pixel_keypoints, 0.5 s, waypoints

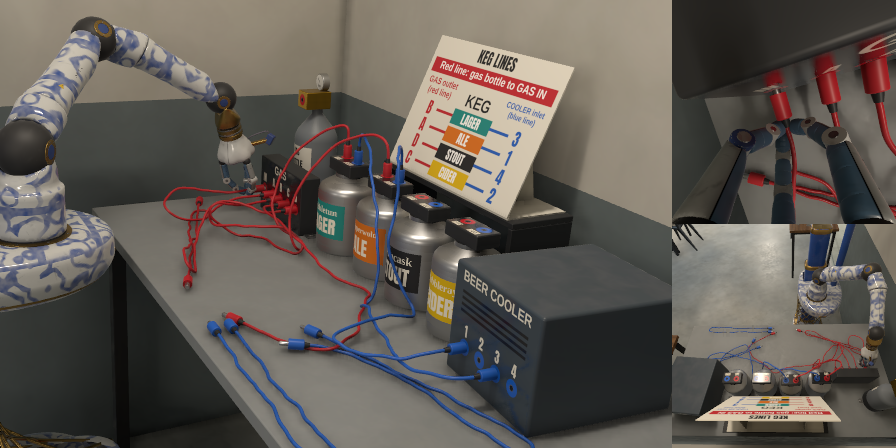R -225 -89 2185, 18 83 53, -30 56 -77, 2, tips 0 -5 147, 11 9 147, -8 3 146. Base. Camera 1478, 6 -94 -33

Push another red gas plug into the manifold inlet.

R403383502416442501413447504t500510494i488490494m511495494 B500500500
